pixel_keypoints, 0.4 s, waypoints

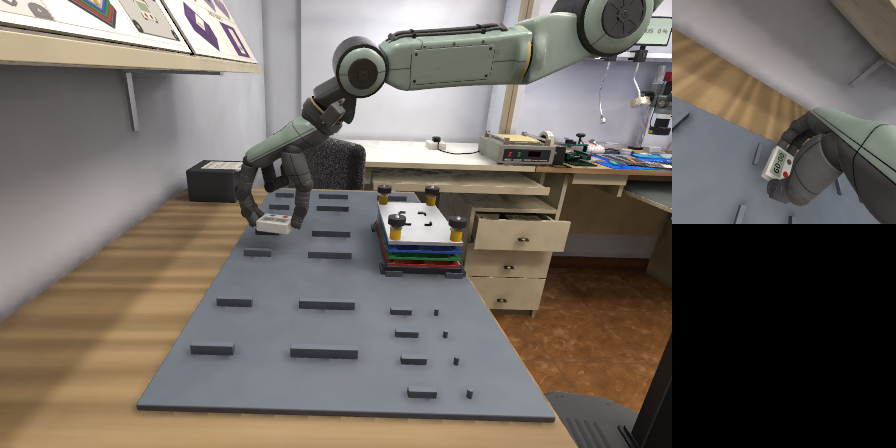R -99 -13 633, -3 93 36, -97 -11 21, 49, tips 19 21 149, 31 90 150, 8 90 150, -14 52 68. Base. Camera 281, 3 -93 -36

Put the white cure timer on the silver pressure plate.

R486352492498471478474460506t501512498i499494499m500494499r500500500 B500500500
